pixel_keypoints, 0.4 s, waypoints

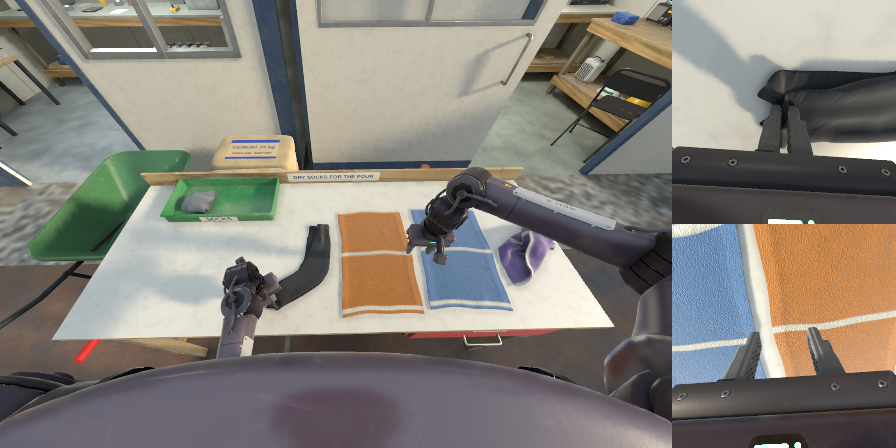R 254 80 690, 0 50 86, -100 -4 2, 50. L -213 243 729, 9 53 84, 86 -47 21, 6. Base. Head 0 54. Camera 1570, 0 -58 -81

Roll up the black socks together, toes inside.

R595510501 L423589495440604495430613489 B500500500
